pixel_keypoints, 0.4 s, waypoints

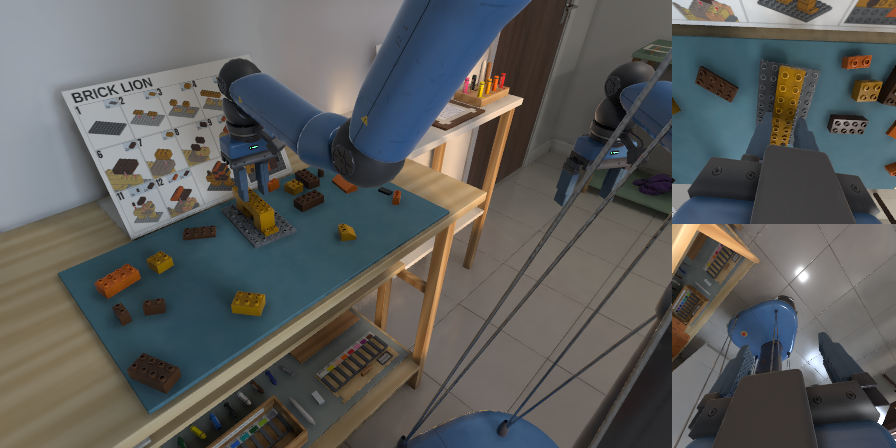R 501 -57 865, -1 81 58, 98 -11 18, 94. L -170 -68 879, -2 81 58, 81 -33 48, 33. Camera 539, 2 -81 -58

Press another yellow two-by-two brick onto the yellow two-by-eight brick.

R768374500 L418353509438431507408439511
